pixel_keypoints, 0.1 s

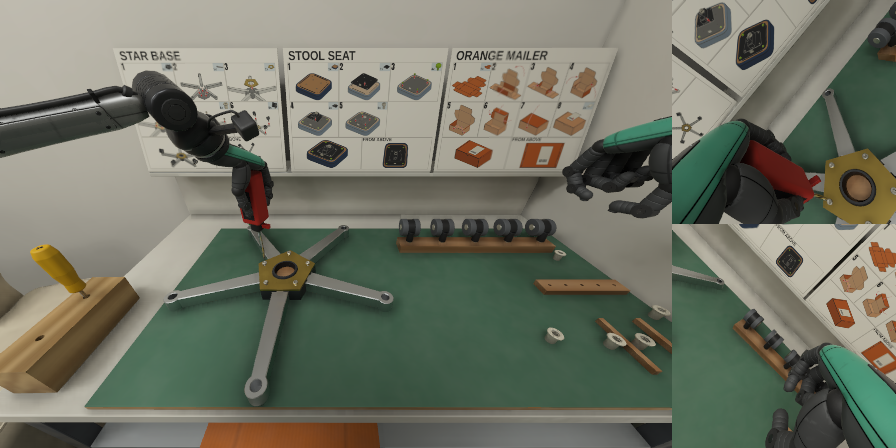R 359 -22 308, 0 84 54, -21 -53 82, 11, tips 17 29 107, 18 65 107, 6 44 74, -10 40 66, -22 39 60. L -164 -39 464, 0 84 54, -34 50 -79, 35, tips 15 -22 124, 20 -73 125, 3 -73 125, -12 -72 122, -28 -69 109. Base. Head 0 20. Camera 433, 0 -84 -54

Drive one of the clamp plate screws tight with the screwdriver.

R828330498773484493744466505t500499500i500500500m500500500l501501500 L408383496414478510426466484t501458482i500526492m501513496r501507498l500500500 B500500500
